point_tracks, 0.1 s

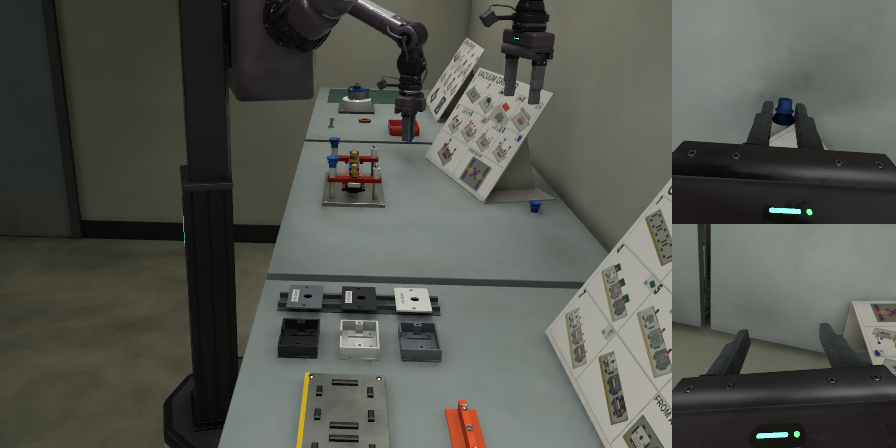R 366 -257 1346, -2 93 36, -30 -35 89, 79. L 212 -258 1998, -1 93 36, 48 -31 82, 24. Base. Camera 1390, 2 -93 -36
0: (527.8, 30.0, 1.303)
1: (534.5, 97.6, 1.302)
2: (507.3, 88.6, 1.390)
10: (409.1, 93.9, 1.956)
11: (410.1, 133.5, 2.016)
12: (404.2, 136.5, 1.980)
base: (0.000, 0.000, 0.000)

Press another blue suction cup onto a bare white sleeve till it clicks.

0: (528.2, 30.3, 1.303)
1: (534.9, 97.8, 1.302)
2: (507.7, 88.8, 1.390)
10: (409.5, 91.4, 1.952)
11: (411.3, 131.4, 2.010)
12: (402.9, 133.8, 1.980)
